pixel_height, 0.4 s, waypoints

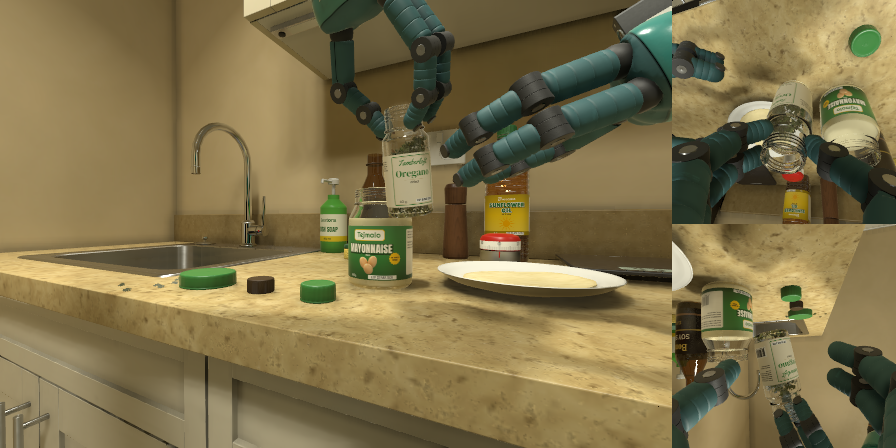R 119 -44 252, -72 40 57, -62 0 -79, 68, tips 0 -43 146, 12 42 147, -12 42 147. L 59 -96 293, 38 89 25, -70 10 71, 24, tips 0 23 145, 12 -16 146, -12 -20 146. Camera 86, 0 1 100, 100 0 0

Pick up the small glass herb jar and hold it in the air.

R485163130500500500499t500500500i500500500m500500500 L432109180488501505485t500474488i500521490m500521491
